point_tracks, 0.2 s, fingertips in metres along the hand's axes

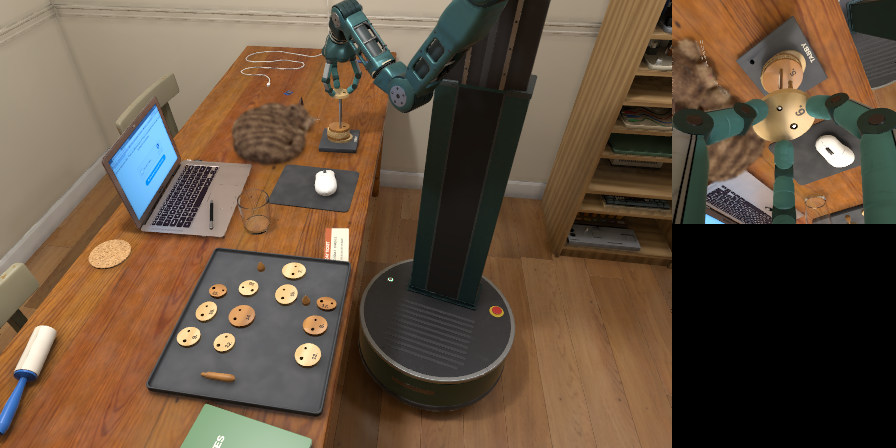R 11 -407 1410, 2 75 66, 31 63 -72, 40, tips 0 -24 152, 26 15 153, -27 15 153. Base. Camera 827, -2 -75 -67
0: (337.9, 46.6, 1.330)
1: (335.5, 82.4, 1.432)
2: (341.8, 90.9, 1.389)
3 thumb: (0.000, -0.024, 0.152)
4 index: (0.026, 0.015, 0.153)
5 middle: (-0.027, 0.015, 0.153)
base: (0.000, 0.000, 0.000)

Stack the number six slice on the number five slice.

0: (337.6, 51.7, 1.340)
1: (336.0, 88.0, 1.436)
2: (340.8, 94.4, 1.404)
3 thumb: (0.000, -0.017, 0.149)
4 index: (0.013, 0.008, 0.148)
5 middle: (-0.015, 0.009, 0.148)
